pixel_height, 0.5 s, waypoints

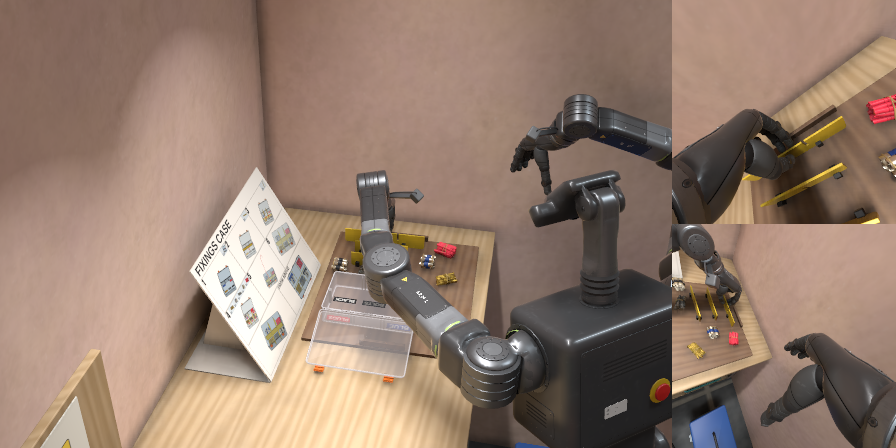R 431 946 1622, 0 100 0, -44 0 90, 96, tips 15 -12 123, 21 106 124, 4 106 125, -13 107 122, -28 104 102. L 113 1174 1748, 0 100 0, -21 0 -98, 9, tips 15 -34 124, 24 -59 126, 6 -59 125, -10 -40 66, -21 -39 60. Camera 1221, -1 55 84, 100 1 0

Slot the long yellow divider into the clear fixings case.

R530177275500500500500 L384234039500500500491t500495499i499507499m500505499r500500499l500500500
